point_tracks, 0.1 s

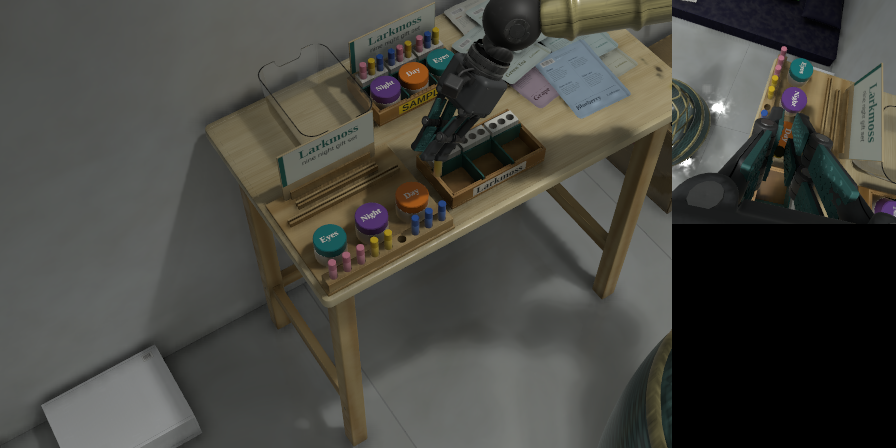R 150 -120 1479, -44 73 52, -51 -68 53, 12. Camera 1324, -6 -58 -81
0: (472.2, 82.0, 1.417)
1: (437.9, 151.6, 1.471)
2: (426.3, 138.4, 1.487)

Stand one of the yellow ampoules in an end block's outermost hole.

0: (491.5, 64.7, 1.443)
1: (456.8, 133.0, 1.498)
2: (446.4, 121.6, 1.513)
